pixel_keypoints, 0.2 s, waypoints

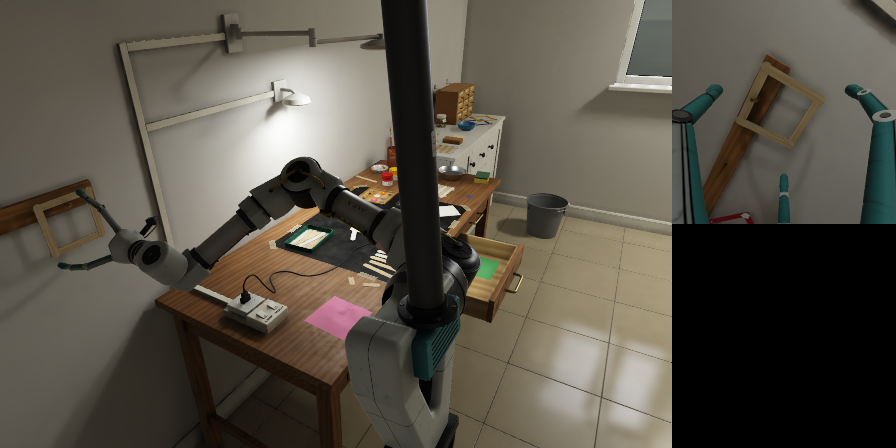R -618 17 1101, -82 -23 52, 3 89 45, 175, tips 0 -105 195, 90 52 195, -91 52 195. Base. Camera 1612, -4 -89 -45

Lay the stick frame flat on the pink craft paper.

R280525504i500500500m500500500 B500499500
